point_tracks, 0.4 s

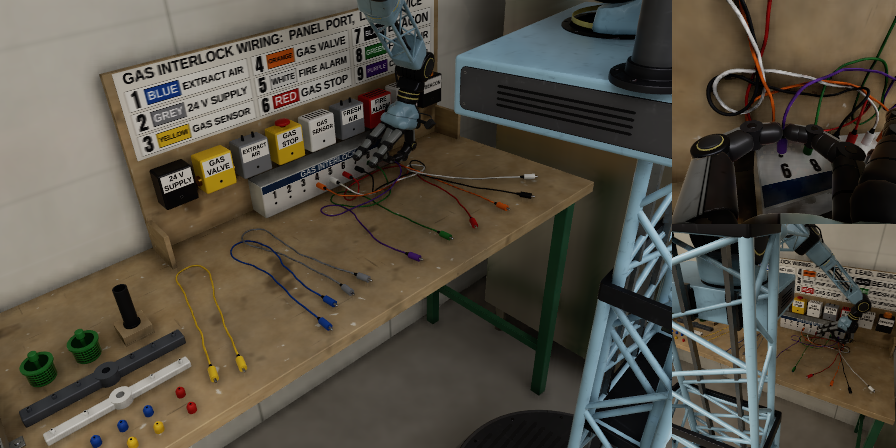R 165 -180 1629, -18 91 37, -71 15 -69, 0, tips 0 -14 158, 30 126 155, 0 10 160, -30 126 155. Base. Camera 757, -9 -85 -53
0: (401.3, 120.2, 1.584)
1: (394.2, 160.5, 1.636)
2: (389.8, 161.0, 1.622)
3: (0.000, -0.014, 0.158)
4: (0.030, 0.126, 0.155)
5: (0.000, 0.010, 0.160)
6: (-0.030, 0.126, 0.155)
base: (0.000, 0.000, 0.000)

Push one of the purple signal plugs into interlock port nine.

0: (398.6, 120.8, 1.591)
1: (391.6, 161.0, 1.643)
2: (387.2, 161.4, 1.629)
3: (0.000, -0.011, 0.156)
5: (0.000, 0.005, 0.157)
6: (-0.030, 0.126, 0.156)
